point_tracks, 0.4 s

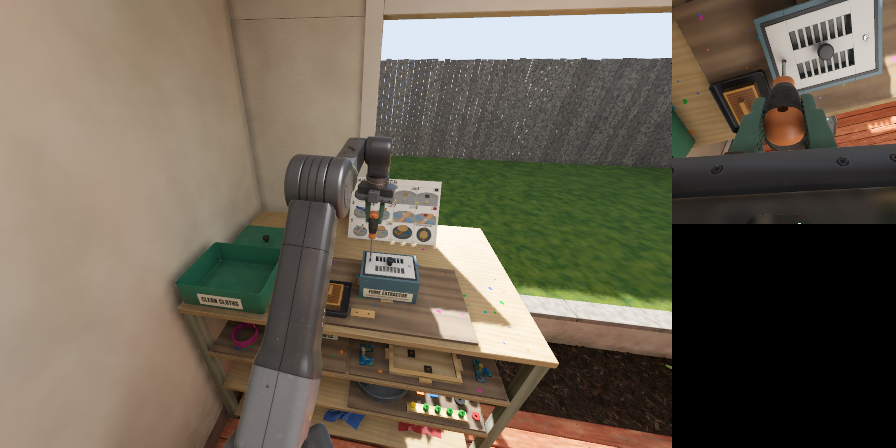R 126 -17 855, 0 86 51, 94 18 -30, 31. Camera 1577, 0 -86 -52
0: (376.0, 183.7, 0.794)
1: (365.6, 216.5, 0.863)
2: (380.7, 219.1, 0.847)

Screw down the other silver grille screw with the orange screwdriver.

0: (376.8, 185.6, 0.794)
1: (371.3, 216.5, 0.873)
2: (375.9, 222.6, 0.839)
